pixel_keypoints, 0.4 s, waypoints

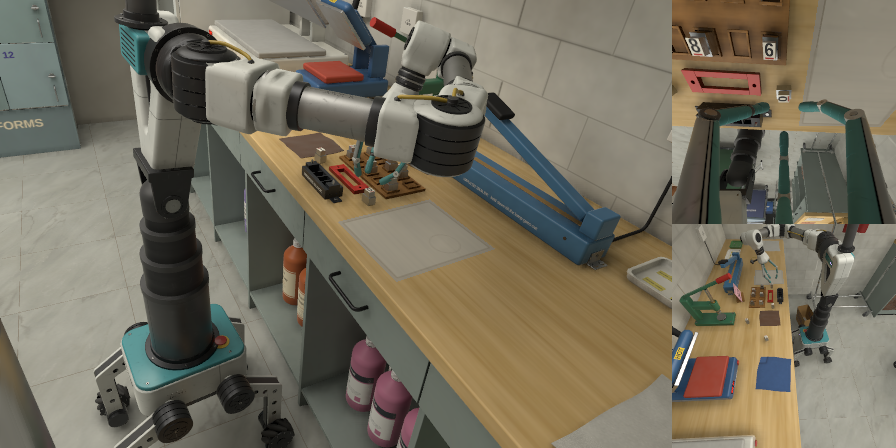R 78 -115 1063, -35 86 38, 6 42 -91, 52, tips 0 -32 200, 28 16 199, -28 16 200. Base. Camera 1424, 8 -83 -55

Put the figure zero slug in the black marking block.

R552365513530431509533445516t500500499i500500500m500500500 B500501500
